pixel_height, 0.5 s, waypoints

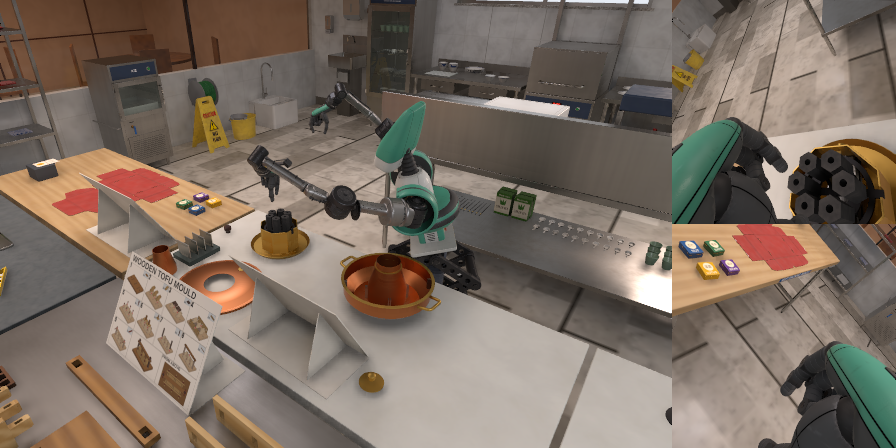R -86 643 2107, -1 100 0, -95 -1 31, 28, tips 15 17 124, 15 77 125, 7 43 74, -10 40 66, -21 39 60. L -244 734 1567, 1 100 0, -15 0 -99, 27, tips 15 -17 124, 15 -76 125, 6 -43 73, -10 -40 62, -21 -39 57. Base. Camera 981, 0 48 88, 100 0 0

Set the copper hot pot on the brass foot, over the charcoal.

R318130338500501500501t500500500i500500500m500501499r500500500l500500499 L273192255500500500501t500501501i500498501m500500502r500499503l500500503
